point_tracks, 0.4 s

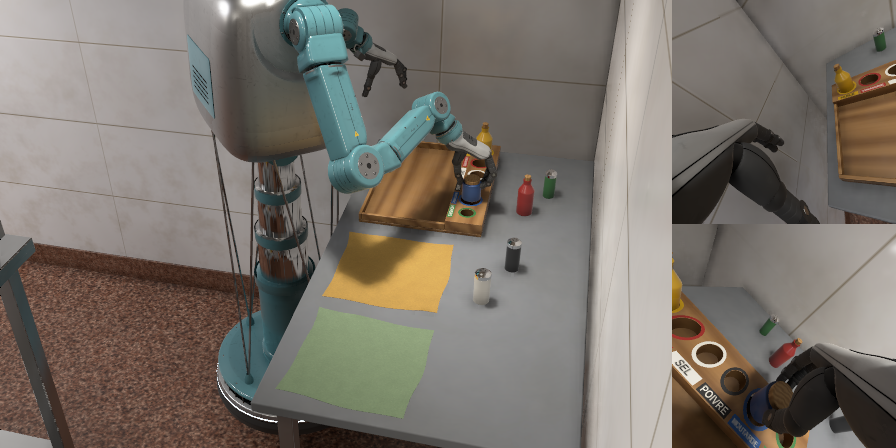R 331 -106 1998, 4 82 57, 98 7 -17, 37, tips 15 19 124, 21 72 126, 4 71 125. L 133 -373 2263, 4 82 57, -91 27 -32, 96, tips 15 12 123, 21 -106 124, 4 -106 125. Base. Camera 1147, -3 -82 -57
0: (474.5, 135.7, 1.930)
1: (459.8, 178.7, 2.003)
2: (483.7, 180.1, 1.993)
3: (0.015, 0.019, 0.124)
4: (0.021, 0.072, 0.126)
5: (0.004, 0.071, 0.125)
10: (383.1, 46.0, 2.194)
11: (364.6, 91.8, 2.244)
12: (402.2, 82.6, 2.281)
13: (0.015, 0.012, 0.123)
14: (0.021, -0.106, 0.124)
15: (0.004, -0.106, 0.125)
base: (0.000, 0.000, 0.000)

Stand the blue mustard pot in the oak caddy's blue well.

0: (473.9, 139.7, 1.936)
1: (462.3, 182.5, 2.008)
2: (480.0, 183.6, 2.001)
3: (0.018, 0.046, 0.117)
4: (0.021, 0.054, 0.121)
5: (0.004, 0.061, 0.122)
